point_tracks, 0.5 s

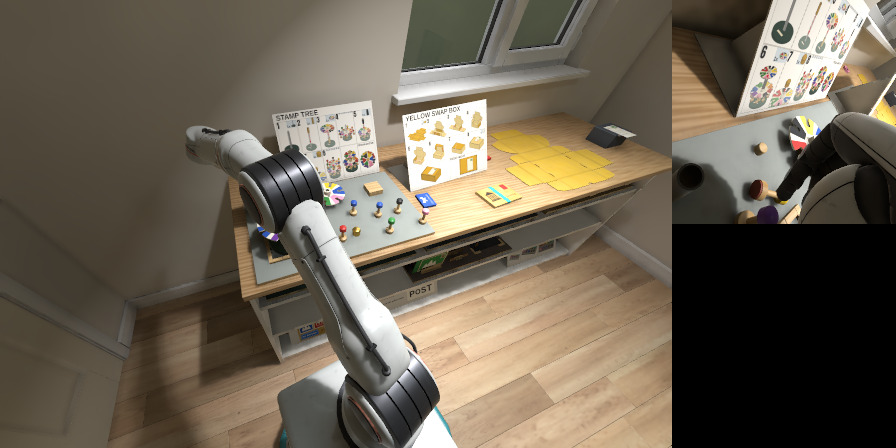R -221 -78 898, 15 78 61, 68 -53 51, 18, tips 21 39 176, 22 95 178, 9 62 105, -14 58 94, -30 55 85. Camera 688, 0 -69 -72
0: (260.2, 169.2, 0.825)
1: (267.0, 203.2, 0.888)
2: (275.8, 197.9, 0.907)
3: (0.021, 0.039, 0.176)
4: (0.022, 0.095, 0.178)
5: (0.009, 0.062, 0.105)
6: (-0.014, 0.058, 0.094)
7: (-0.030, 0.055, 0.085)

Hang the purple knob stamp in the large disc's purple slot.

0: (261.2, 173.0, 0.835)
1: (269.0, 205.6, 0.901)
2: (275.5, 201.6, 0.916)
3: (0.022, 0.046, 0.176)
4: (0.022, 0.088, 0.178)
5: (0.009, 0.062, 0.106)
6: (-0.014, 0.058, 0.093)
7: (-0.030, 0.056, 0.085)
